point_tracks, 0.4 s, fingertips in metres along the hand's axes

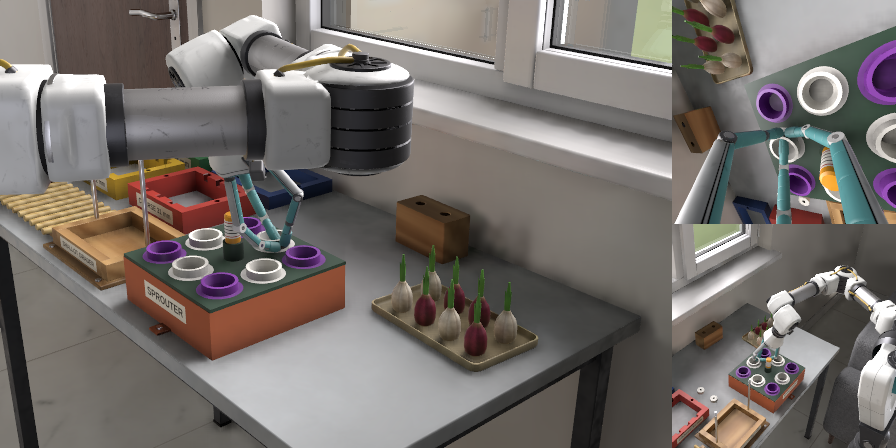R -85 25 1289, 29 76 58, -95 19 23, 4, tips 0 -7 199, 7 3 199, -9 5 200. Base. Camera 605, 0 -92 -38
0: (248.4, 175.3, 1.219)
1: (284.6, 238.5, 1.286)
2: (269.4, 241.5, 1.292)
3 thumb: (0.000, -0.007, 0.199)
4 index: (0.007, 0.003, 0.199)
5 middle: (-0.009, 0.005, 0.200)
base: (0.000, 0.000, 0.000)

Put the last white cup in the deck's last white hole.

0: (248.6, 177.0, 1.220)
1: (287.2, 239.6, 1.286)
2: (267.1, 243.5, 1.294)
3 thumb: (0.000, -0.013, 0.199)
4 index: (0.011, 0.007, 0.199)
5 middle: (-0.013, 0.007, 0.199)
